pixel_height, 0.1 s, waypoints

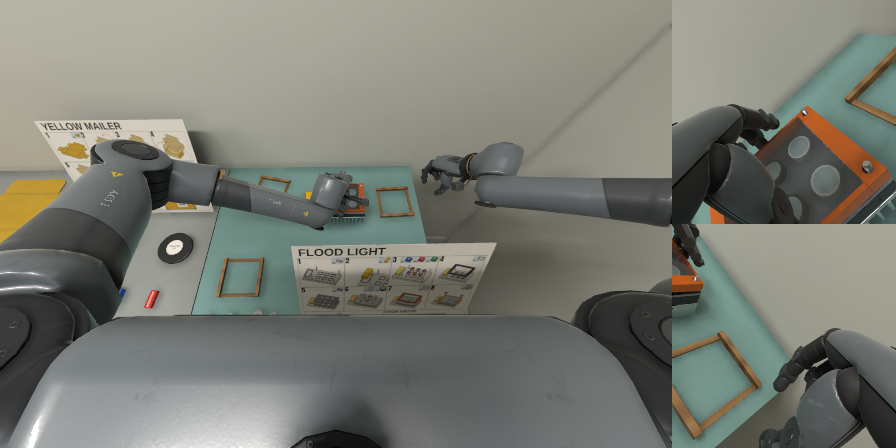R 302 561 438, 1 100 1, -41 0 91, 22, tips 17 20 123, 26 73 125, 6 44 75, -13 40 66. L 24 620 429, 4 100 3, -16 4 -99, 96, tips 19 14 121, 31 -124 114, 6 -110 121, -18 -106 119. Base. Head 0 62. Camera 688, 0 88 47, 100 0 0

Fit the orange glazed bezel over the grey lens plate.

R431184127500499500499t500500500i500501500m500500498r500501499 L342197065501499501499t498476505i500499500m500512502r501513502 B500500500 E500500
